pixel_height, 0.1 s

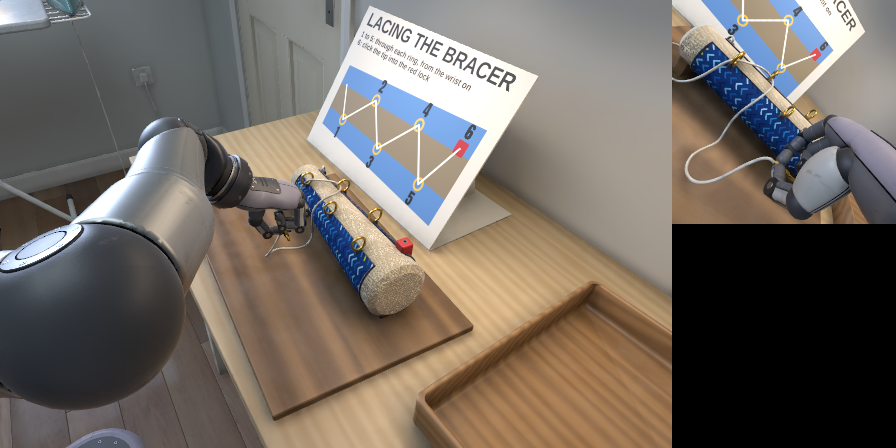R -64 416 483, 12 99 4, 94 -13 32, 0, tips 15 32 90, 16 45 92, 5 36 56, -8 35 50. Base. Camera 509, 1 63 77, 100 -1 0

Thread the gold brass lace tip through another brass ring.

R303206132506504483501t501503498i501497498m500500500r500500500 B500500500
